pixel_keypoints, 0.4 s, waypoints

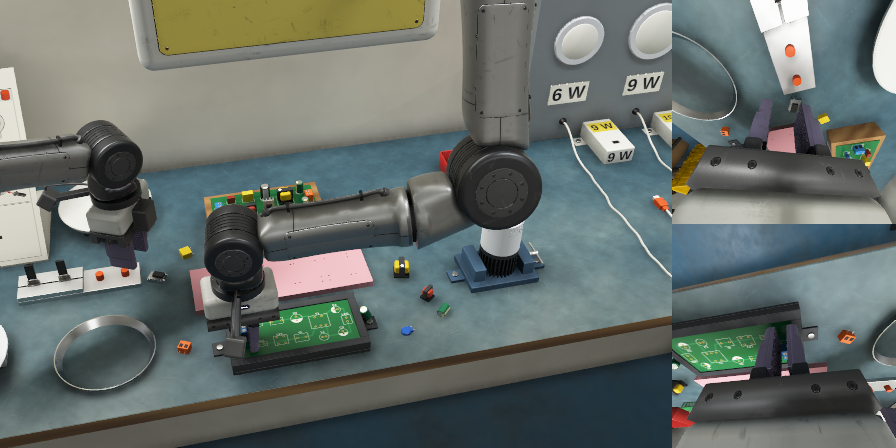R -125 156 1138, 1 76 64, -97 15 -17, 11. L -305 40 1225, 1 77 64, 24 -62 75, 30. Base. Camera 1703, 0 -77 -64

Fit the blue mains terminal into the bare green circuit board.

R401570501415664499401668501 L279441500 B500500500
